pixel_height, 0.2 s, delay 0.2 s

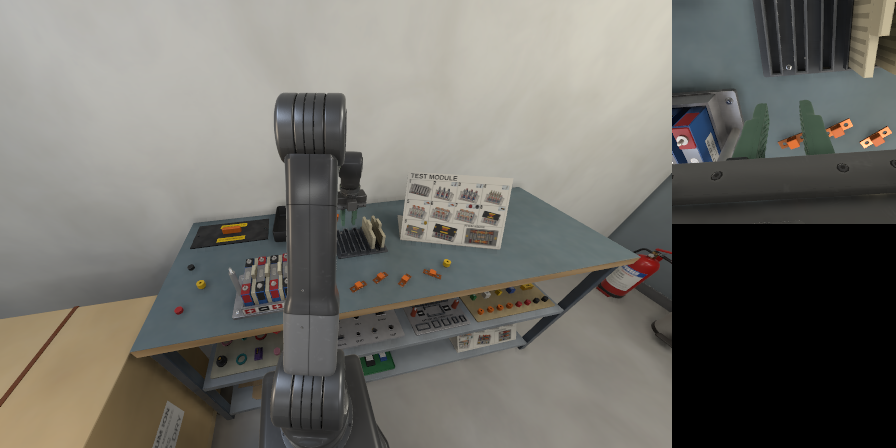R 45 506 661, -1 100 0, 98 1 20, 28. Base. Head -11 38. Camera 684, 0 62 79, 100 0 0

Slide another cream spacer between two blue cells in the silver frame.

R367215158501500499500 B500500500
